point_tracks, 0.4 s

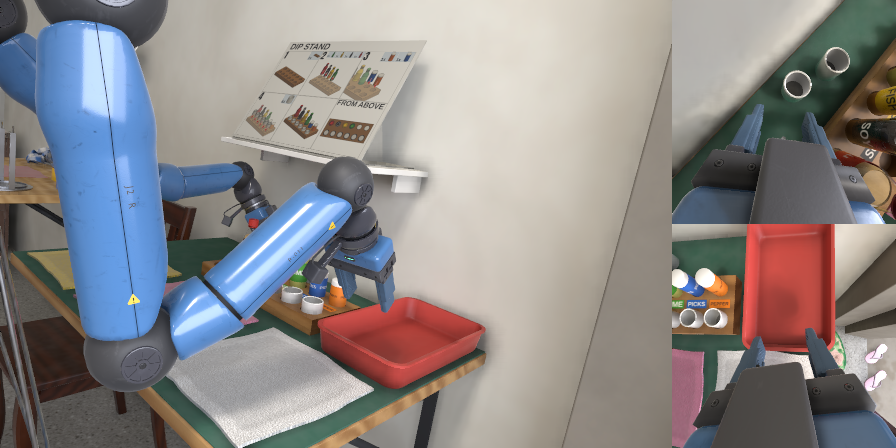R 52 115 776, 18 75 64, 83 23 -50, 59. L -154 70 1275, 45 89 6, -18 15 -97, 56. Base. Camera 384, 15 -97 -19
0: (356.1, 240.1, 0.700)
1: (346.4, 286.4, 0.796)
2: (388.7, 301.3, 0.756)
10: (256.9, 209.3, 1.268)
11: (273.2, 252.4, 1.238)
12: (281.6, 246.5, 1.312)
base: (0.000, 0.000, 0.000)

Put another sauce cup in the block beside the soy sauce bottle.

0: (356.0, 240.1, 0.700)
1: (346.3, 286.4, 0.796)
2: (388.7, 301.3, 0.756)
10: (266.9, 211.4, 1.257)
11: (282.8, 255.1, 1.225)
12: (291.6, 249.1, 1.299)
